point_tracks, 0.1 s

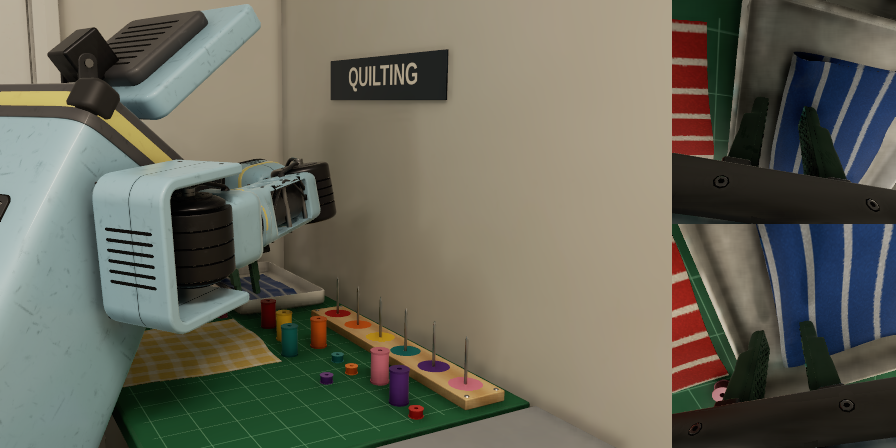R -183 136 1467, 14 96 24, 87 -23 44, 28. L -260 113 1608, 12 96 24, 88 -22 43, 28. Base. Camera 418, 0 -99 -17
0: (236.5, 233.1, 1.439)
1: (235.5, 292.0, 1.457)
2: (256.9, 285.7, 1.478)
10: (211.5, 221.6, 1.580)
11: (230.2, 270.1, 1.618)
12: (210.2, 275.3, 1.598)
base: (0.000, 0.000, 0.000)

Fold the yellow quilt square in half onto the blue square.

0: (235.9, 233.3, 1.438)
1: (234.9, 292.2, 1.456)
2: (256.2, 285.9, 1.477)
10: (211.0, 221.4, 1.579)
11: (229.6, 270.0, 1.618)
12: (209.6, 275.2, 1.598)
